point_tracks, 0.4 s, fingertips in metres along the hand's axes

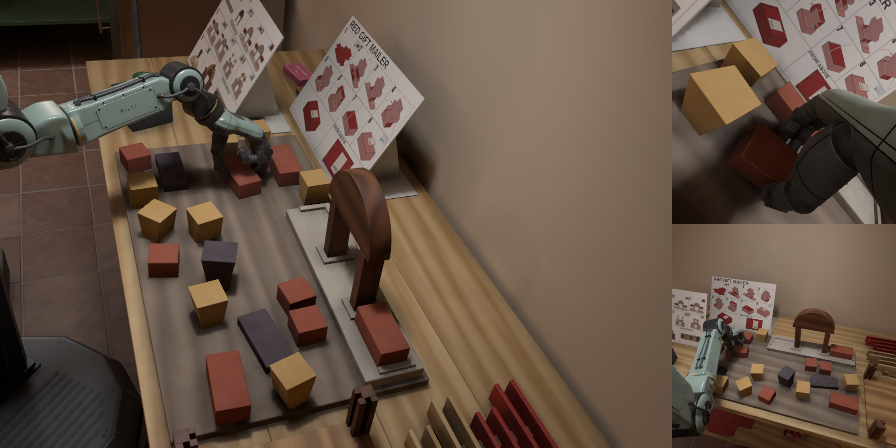R -213 -121 1466, -3 85 52, 85 -26 46, 53, tips 19 17 149, 31 89 150, 8 90 150, -13 48 80. Base. Camera 926, 12 -76 -64
0: (236.9, 118.7, 1.403)
1: (224.6, 172.6, 1.449)
2: (254.4, 165.4, 1.483)
3 thumb: (0.019, 0.017, 0.149)
4 index: (0.031, 0.089, 0.150)
5 middle: (0.008, 0.090, 0.150)
6 ring: (-0.013, 0.048, 0.080)
base: (0.000, 0.000, 0.000)

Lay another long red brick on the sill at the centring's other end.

0: (238.4, 113.6, 1.390)
1: (229.8, 167.2, 1.440)
2: (252.1, 162.0, 1.465)
3 thumb: (0.022, 0.049, 0.142)
4 index: (0.029, 0.075, 0.147)
5 middle: (0.007, 0.075, 0.146)
6 ring: (-0.013, 0.049, 0.075)
